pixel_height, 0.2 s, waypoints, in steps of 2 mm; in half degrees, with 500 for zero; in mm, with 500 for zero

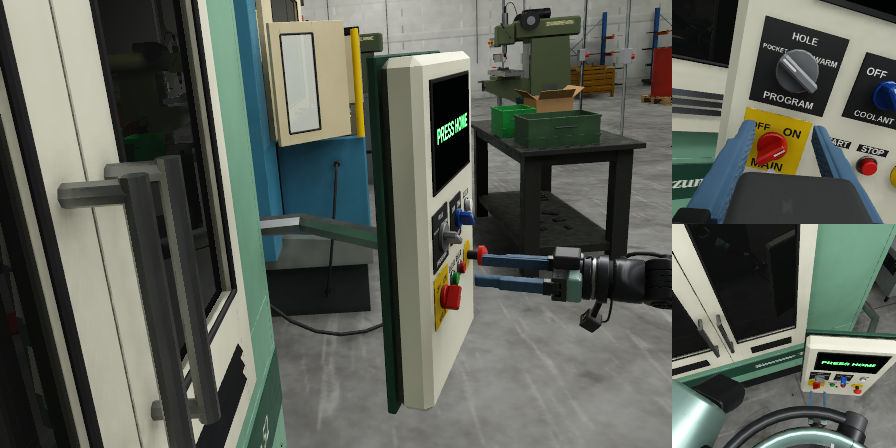R 209 333 831, -91 0 41, 41 -16 90, 52. Camera 1302, -2 28 96, 100 8 0

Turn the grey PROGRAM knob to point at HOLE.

R483253497546500479500
